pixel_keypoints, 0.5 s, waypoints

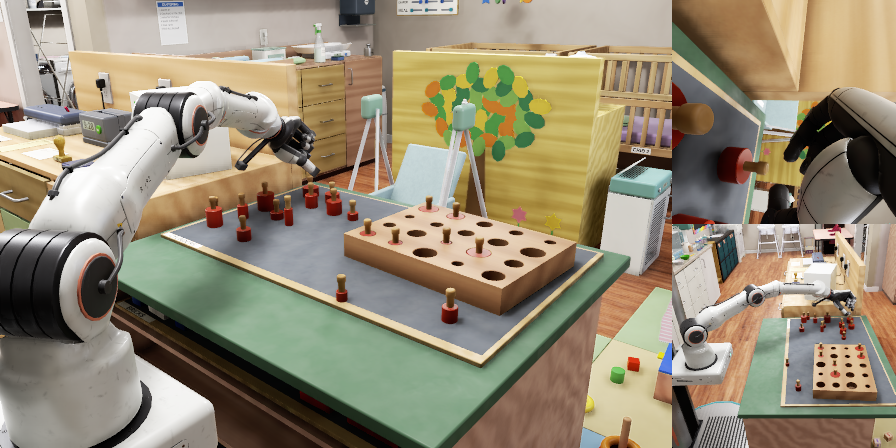R -58 -144 1561, 70 52 48, -31 -38 87, 17, tips 24 39 155, 24 94 156, 9 61 105, -14 57 94, -30 56 85. Base. Camera 494, -3 -94 -35

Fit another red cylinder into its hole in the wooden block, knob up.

R444393508479434511476429505t500506500i501491500m500500500r500500500l500500500 B500500500
